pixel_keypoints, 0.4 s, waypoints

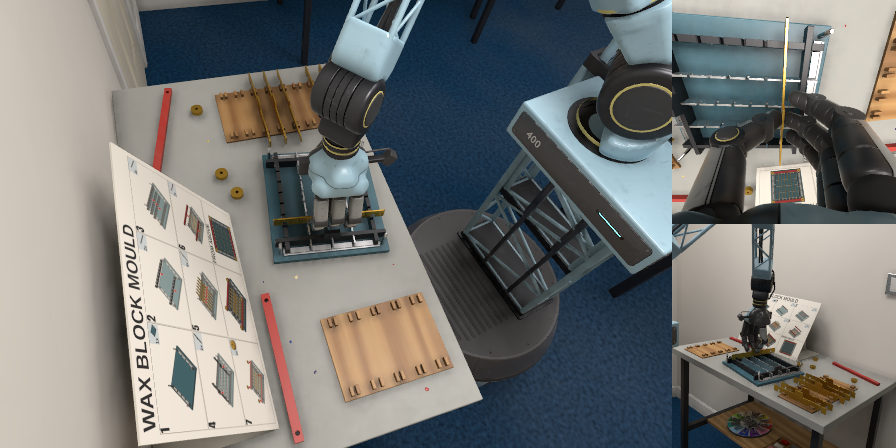R -11 -26 865, -10 55 83, 18 83 -53, 0, tips 0 -13 176, 30 14 178, 0 8 176, -30 14 178. Camera 1610, 11 -50 -86

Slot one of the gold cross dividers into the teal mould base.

R500421505493474505494487505t500509496i500500500m500489495r500499500
